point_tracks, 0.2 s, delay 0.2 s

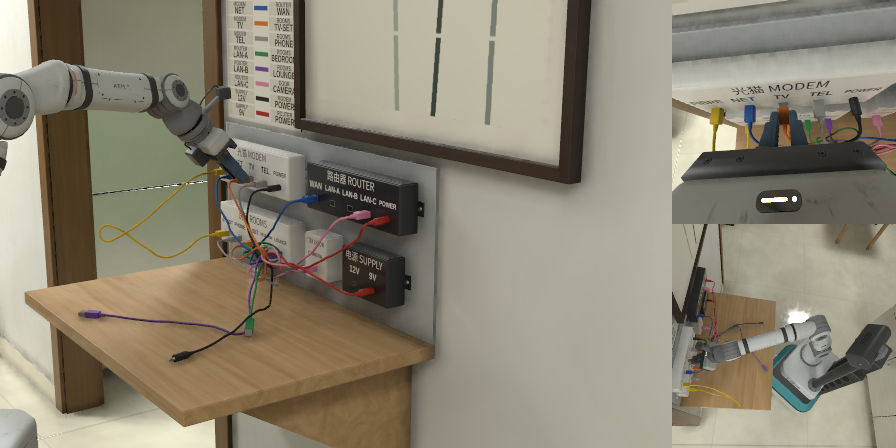R -190 -95 1919, 54 62 57, 59 20 -78, 14. Base. Camera 564, 0 -97 -23
0: (199.4, 133.0, 1.851)
1: (233.3, 172.7, 1.932)
2: (242.1, 175.6, 1.906)
base: (0.000, 0.000, 0.000)

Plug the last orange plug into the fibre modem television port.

0: (204.4, 132.4, 1.857)
1: (240.0, 172.3, 1.933)
2: (245.2, 174.0, 1.917)
